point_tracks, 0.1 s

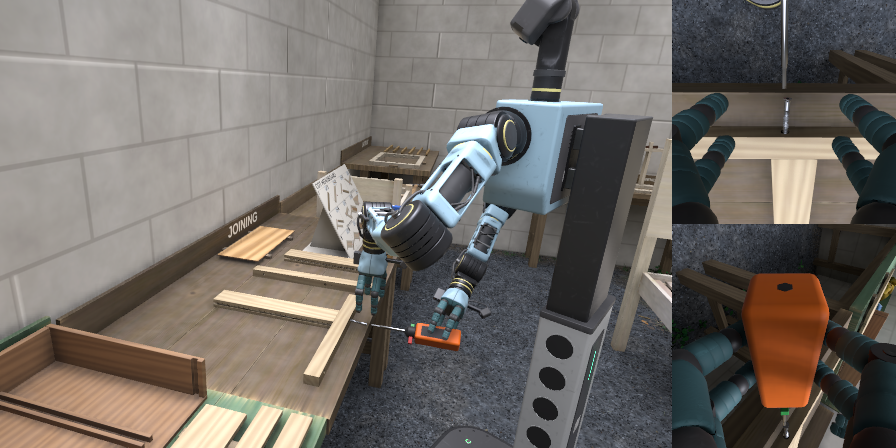R 252 278 1087, -52 71 -48, -11 -61 -78, 34, tips 19 -25 130, 19 26 131, -19 26 131, -19 -25 130. L 87 190 1107, -4 95 31, -28 28 -92, 79, tips 18 48 131, 19 -48 131, -19 -48 131, -19 48 131. Base. Camera 1376, 4 -95 -31
0: (455.7, 296.9, 1.144)
1: (436.3, 339.7, 1.108)
2: (437.8, 330.7, 1.066)
3: (0.019, -0.025, 0.130)
4: (0.019, 0.026, 0.131)
5: (-0.019, 0.026, 0.131)
6: (-0.019, -0.025, 0.130)
10: (372.9, 254.2, 1.070)
11: (365.4, 307.5, 1.061)
12: (373.6, 290.1, 1.152)
13: (0.018, 0.048, 0.131)
14: (0.019, -0.048, 0.131)
15: (-0.019, -0.048, 0.131)
16: (-0.019, 0.048, 0.131)
base: (0.000, 0.000, 0.000)

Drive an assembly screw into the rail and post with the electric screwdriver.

0: (455.7, 296.7, 1.144)
1: (436.4, 338.3, 1.102)
2: (437.5, 331.7, 1.071)
3: (0.019, 0.013, 0.110)
4: (0.019, -0.029, 0.084)
5: (-0.019, -0.029, 0.083)
6: (-0.019, 0.028, 0.087)
10: (356.1, 253.1, 1.079)
11: (348.5, 306.1, 1.070)
12: (358.0, 288.8, 1.161)
